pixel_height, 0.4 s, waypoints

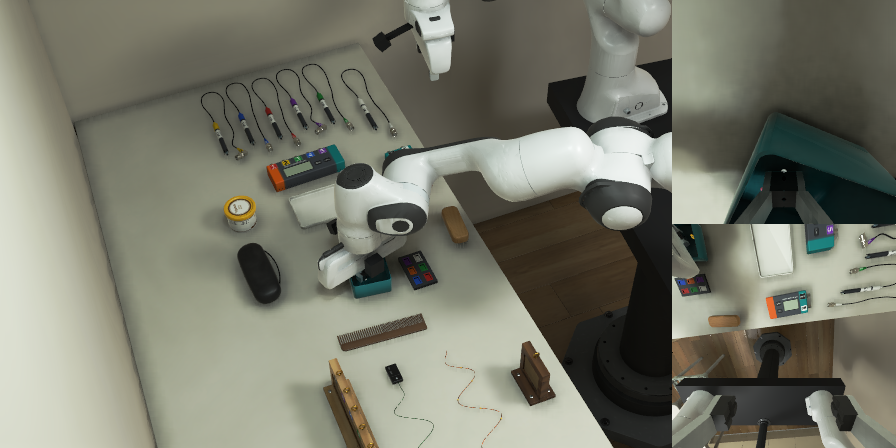R 87 1249 1619, 0 100 0, -21 0 98, 80. L -66 1553 1317, 0 100 0, 81 0 58, 1. Camera 1570, -6 73 68, 100 8 0

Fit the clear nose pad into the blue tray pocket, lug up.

L363270025500500500502
